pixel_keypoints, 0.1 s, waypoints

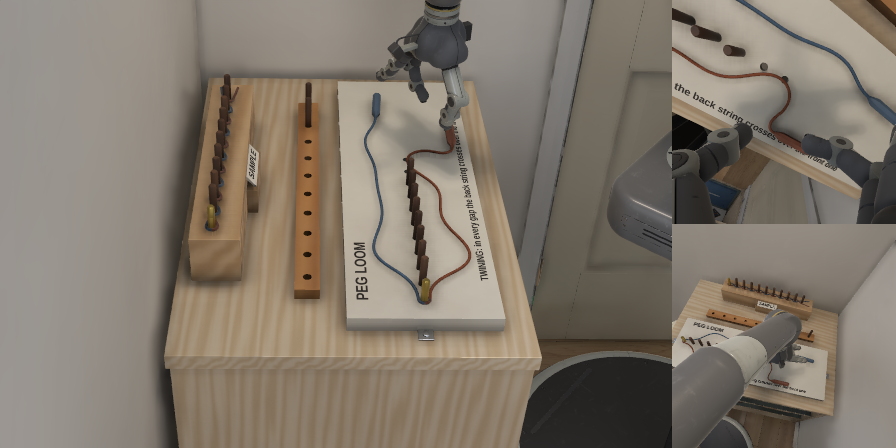R 171 -211 1779, -3 77 63, -50 -56 66, 51, tips 0 -47 173, 30 120 161, 0 28 160, -30 125 157. Base. Camera 1862, 2 -78 -62

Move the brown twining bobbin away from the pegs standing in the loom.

R605225514611321520586306507t500515485i500504496m500498500r500500500 B500500501
